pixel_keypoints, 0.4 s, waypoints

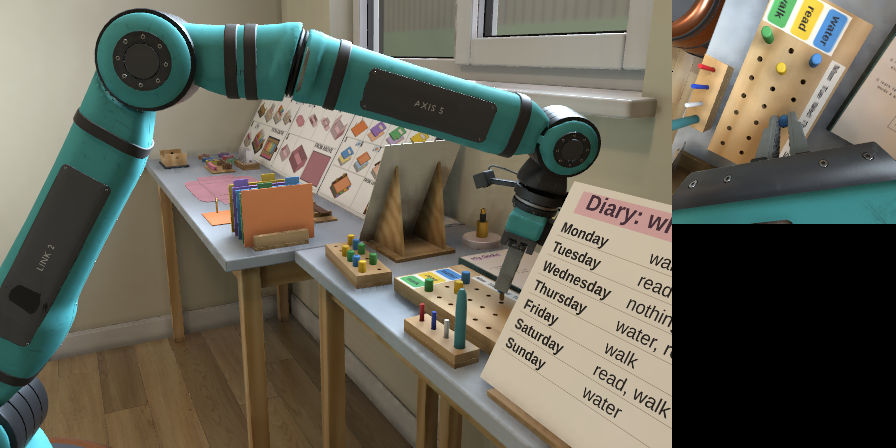R 254 86 908, -23 89 39, 42 -27 87, 12. Camera 404, -2 -96 -28

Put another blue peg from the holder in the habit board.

R694487503664597509667589497
